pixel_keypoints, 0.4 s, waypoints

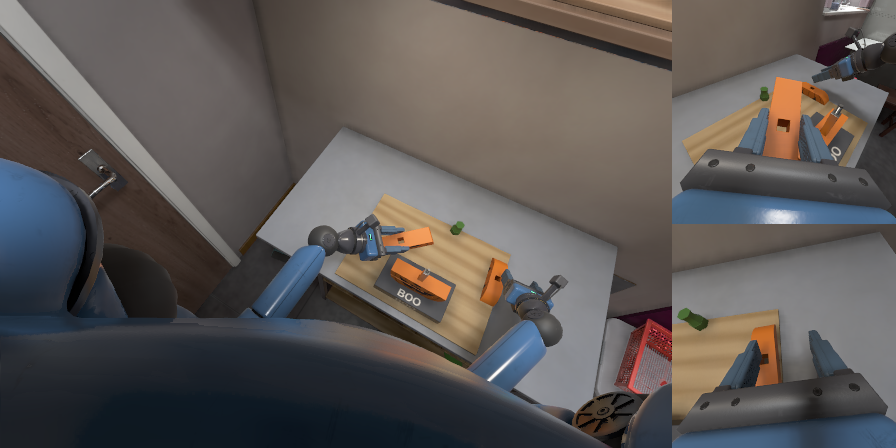R 532 165 831, 35 -29 89, 88 42 -21, 67. L 174 44 775, 92 1 40, 15 92 -37, 42. Base. Camera 899, 0 -46 -89

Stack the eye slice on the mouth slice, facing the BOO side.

R691616500 L550502422586546423588518421 B500500500
